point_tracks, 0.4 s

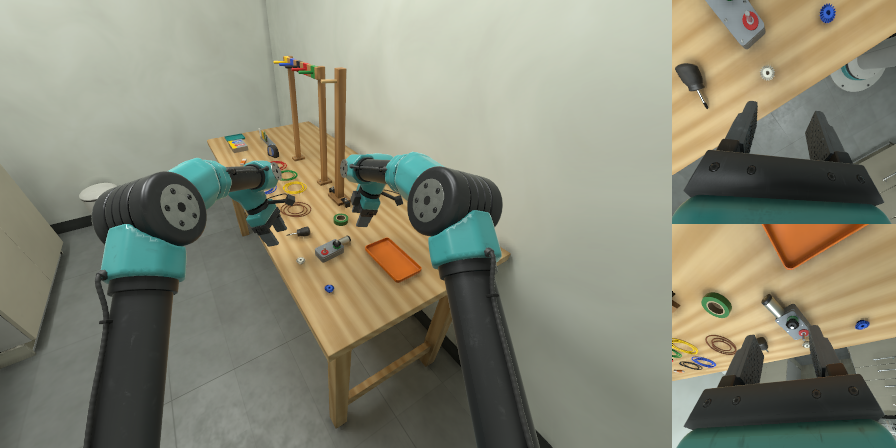R 81 -25 933, -22 71 67, 16 71 -69, 57. L -187 33 876, 38 77 51, -21 61 -77, 61. Camera 714, 0 -79 -62
0: (370.3, 186.7, 0.852)
1: (356.7, 207.6, 0.960)
2: (361.8, 223.6, 0.906)
10: (254.9, 202.6, 0.816)
11: (270.2, 242.2, 0.845)
12: (279.9, 225.7, 0.907)

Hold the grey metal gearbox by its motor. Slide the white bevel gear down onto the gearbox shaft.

0: (366.6, 188.6, 0.893)
1: (349.7, 209.8, 0.990)
2: (359.3, 223.9, 0.945)
10: (266.2, 201.0, 0.864)
11: (276.9, 240.0, 0.883)
12: (291.4, 226.5, 0.935)
